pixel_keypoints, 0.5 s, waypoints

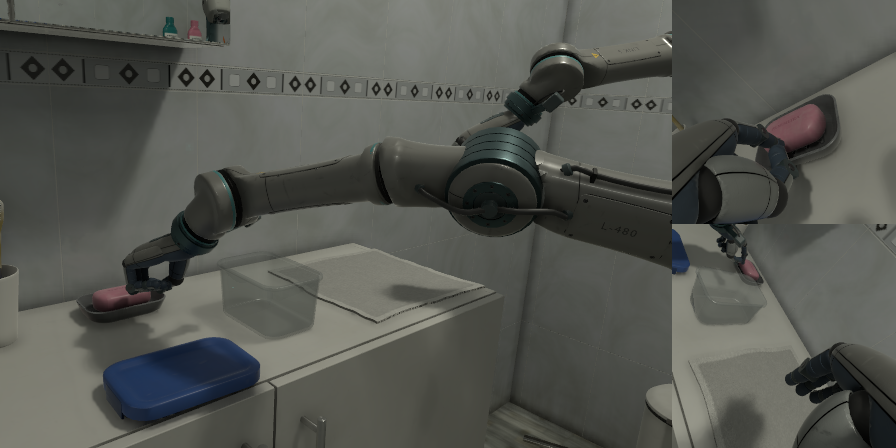R 235 -62 931, -6 97 24, -97 -11 21, 93, tips 15 -10 122, 21 103 119, 4 105 123, -13 105 119, -28 101 98. L -262 121 811, -16 95 27, 91 25 -33, 0, tips 33 -78 94, 29 -110 116, 5 -29 74, -8 -26 69, -19 -29 65. Camera 1167, 6 -97 -24

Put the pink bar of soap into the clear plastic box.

R645337500 L330530506329646506319640506t499500500i500499500m500500500r500500501l501500500
